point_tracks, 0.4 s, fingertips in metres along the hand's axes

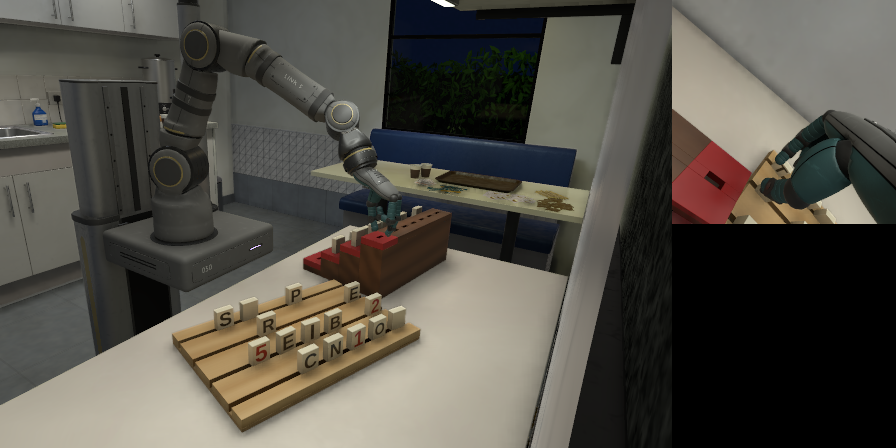R 87 8 811, -5 95 32, 70 26 -66, 10, tips 12 24 104, 12 55 105, 6 37 62. Base. Camera 1274, 4 -95 -32
0: (386.3, 164.3, 0.773)
1: (374.8, 225.1, 0.821)
2: (387.0, 229.3, 0.801)
3 thumb: (0.012, 0.024, 0.104)
4 index: (0.012, 0.055, 0.105)
5 middle: (0.006, 0.037, 0.062)
base: (0.000, 0.000, 0.000)

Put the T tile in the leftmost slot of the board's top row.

0: (402.8, 218.1, 0.694)
1: (390.1, 281.9, 0.743)
2: (403.2, 288.4, 0.721)
3 thumb: (0.013, 0.024, 0.104)
